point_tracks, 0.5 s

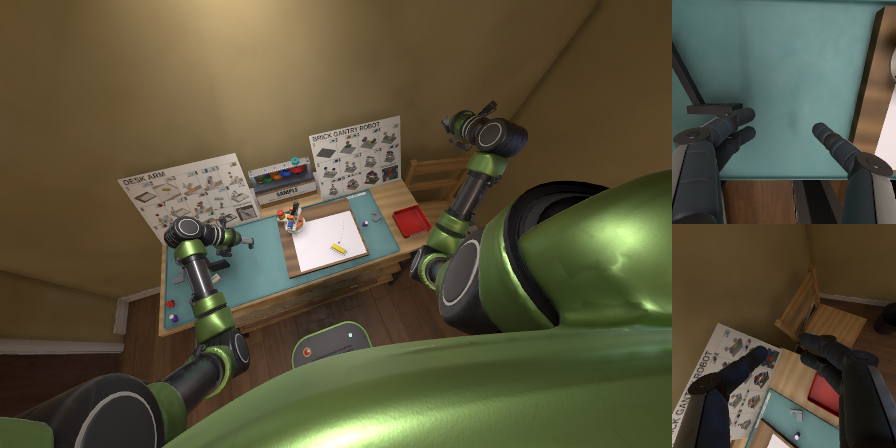R 382 -282 715, 28 -19 94, 70 71 -7, 34, tips 0 -26 145, 12 25 146, -12 25 147. L -361 94 838, -2 38 93, 97 -23 12, 63, tips 0 41 146, 12 -39 147, -12 -39 147. Base. Camera 890, 0 -50 -87
0: (464.4, 126.4, 0.602)
1: (448.4, 128.8, 0.717)
2: (460.9, 140.4, 0.713)
3: (0.000, -0.026, 0.145)
4: (0.012, 0.025, 0.146)
5: (-0.012, 0.025, 0.147)
10: (224.6, 237.8, 0.727)
11: (249.6, 245.4, 0.843)
12: (227.1, 250.7, 0.833)
13: (0.000, 0.041, 0.146)
14: (0.012, -0.039, 0.147)
15: (-0.012, -0.039, 0.147)
base: (0.000, 0.000, 0.000)

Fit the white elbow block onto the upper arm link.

0: (464.3, 126.3, 0.602)
1: (448.3, 128.7, 0.717)
2: (460.8, 140.4, 0.713)
3: (0.000, -0.027, 0.145)
10: (181.1, 261.3, 0.726)
11: (215.9, 264.9, 0.844)
12: (187.8, 286.3, 0.804)
13: (0.000, 0.055, 0.146)
14: (0.012, -0.054, 0.147)
15: (-0.012, -0.055, 0.147)
